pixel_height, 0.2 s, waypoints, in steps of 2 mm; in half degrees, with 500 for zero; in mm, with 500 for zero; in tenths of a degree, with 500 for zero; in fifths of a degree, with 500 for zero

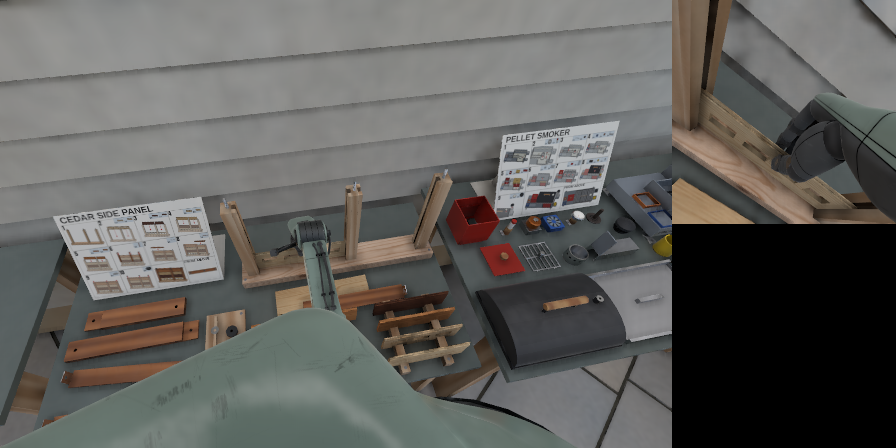R -115 888 555, -2 100 -2, -26 2 97, 4, tips 20 41 149, 27 64 150, 5 64 149, -16 62 146. Base. Head 63 54. Camera 1696, 0 81 59, 100 0 0

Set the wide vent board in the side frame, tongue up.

R299249398501500500496t501511497i500491497m500499500r501498499 E500500
